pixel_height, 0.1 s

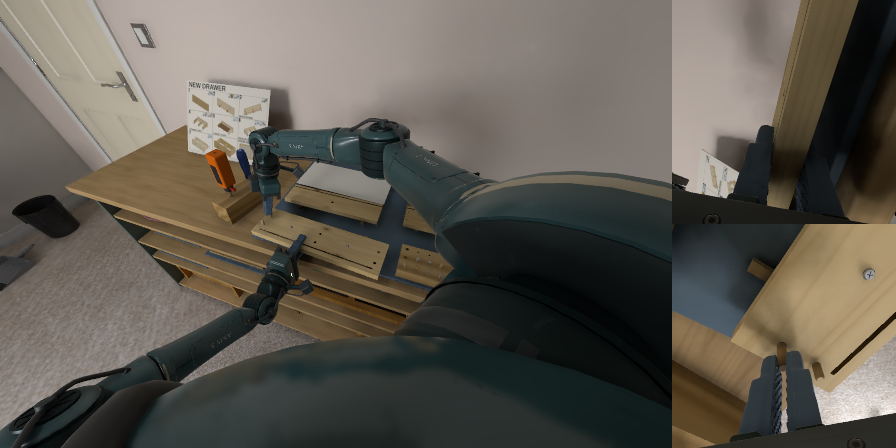R -204 465 509, -17 98 -9, 43 -1 -90, 6. L -96 504 416, 36 0 93, 0 100 0, 18. Base. Head -40 46. Camera 547, 0 72 70, 100 0 0

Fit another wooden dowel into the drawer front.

R267211075500500500494 L301241042499500500482 B500500500
